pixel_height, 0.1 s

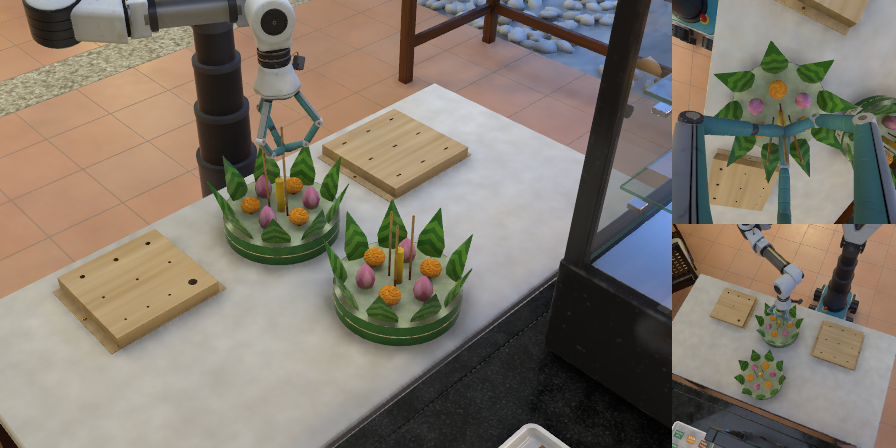R -108 906 1344, 4 100 -7, 53 -8 -84, 0, tips 0 -6 166, 5 3 167, -6 4 167. Base. Camera 1056, -1 62 78, 100 1 0

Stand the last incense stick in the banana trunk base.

R283161147499500500500t500505498i494496496m506496496 B500500500
